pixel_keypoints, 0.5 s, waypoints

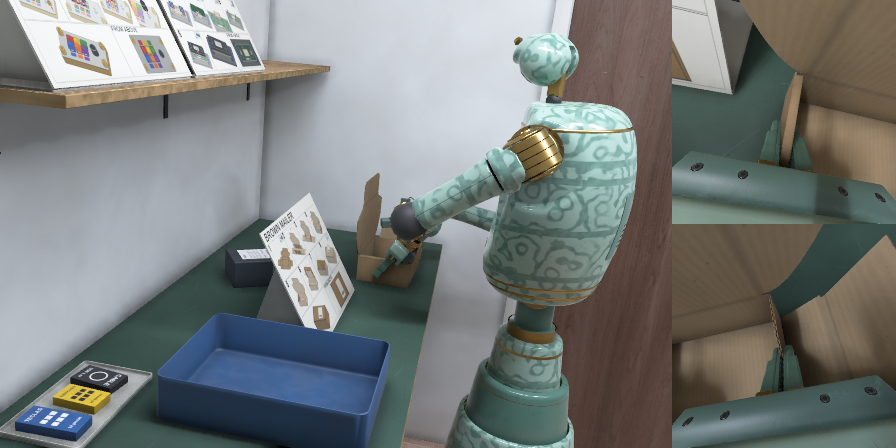R 190 81 2100, -64 69 34, 25 -23 94, 3. L 121 139 1891, -62 70 35, 26 -24 94, 11. Base. Camera 1499, 8 -96 -27

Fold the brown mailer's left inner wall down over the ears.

R583500501557539503558537499 L567533502541573500539577504 B500500500
